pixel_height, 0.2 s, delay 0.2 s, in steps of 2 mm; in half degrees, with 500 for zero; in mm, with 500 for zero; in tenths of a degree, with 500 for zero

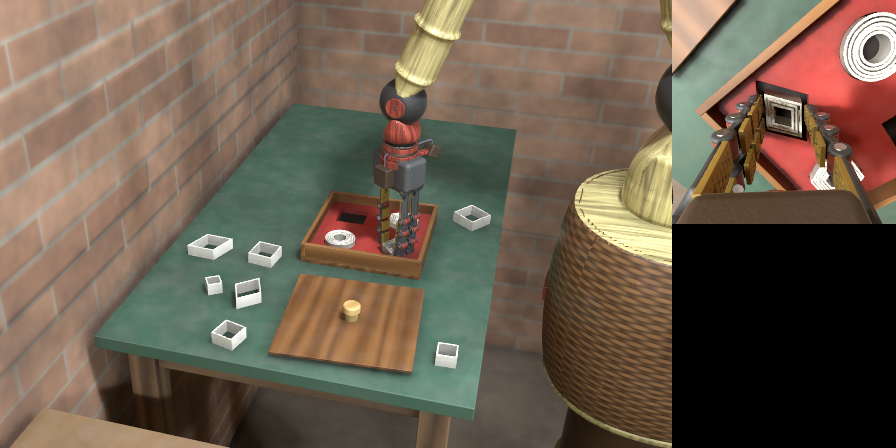R 129 759 1272, 0 100 0, -64 0 77, 43. Base. Camera 1601, 1 50 87, 100 -2 0

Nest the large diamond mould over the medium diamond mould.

R389227435500502500515 B500500500
